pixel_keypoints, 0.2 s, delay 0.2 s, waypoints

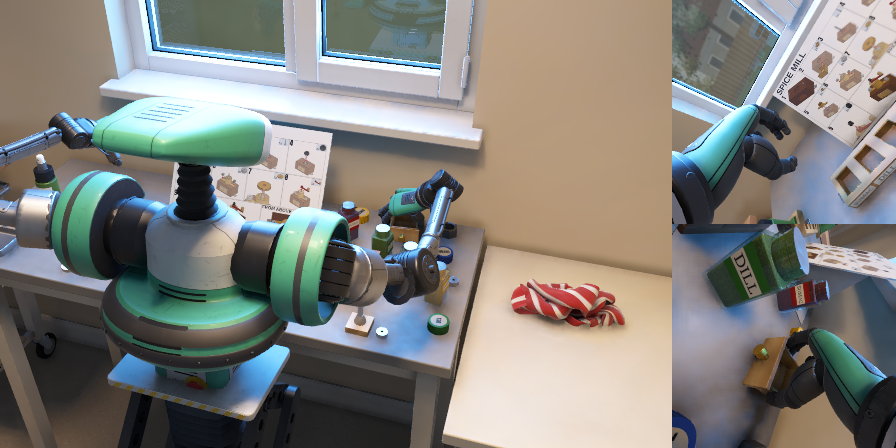R 176 1 1826, 11 46 88, -98 -12 18, 66, tips 15 5 124, 24 85 125, 6 86 125, -10 41 62, -21 40 56. L -508 -168 1688, -6 49 87, -55 71 -44, 36, tips 15 -22 124, 24 -72 126, 6 -72 125, -10 -40 66, -21 -39 60. Base. Camera 1064, 0 -83 -57

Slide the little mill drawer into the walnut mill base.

R565456493580492494553487493t502531496i499483498m500486497r500501495l500501496 L280350499t500499500i500501500r500499500l500500500 B500501500
